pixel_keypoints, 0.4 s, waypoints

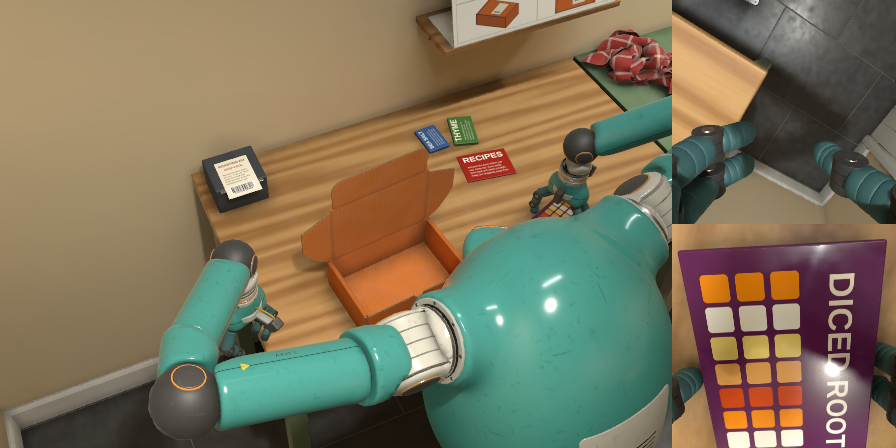R 488 -3 1745, 2 64 77, 71 54 -46, 104, tips 0 -61 146, 12 60 147, -12 60 147. L -154 211 1426, 3 64 76, -62 61 -49, 36, tips 0 27 146, 12 -26 147, -12 -27 147. Base. Camera 1364, -2 -64 -77

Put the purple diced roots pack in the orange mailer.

R731441500700478497739515503t500505501i500492500m500492500 L406617500404687501423658499t500500500i500500500m500500500 B500500500
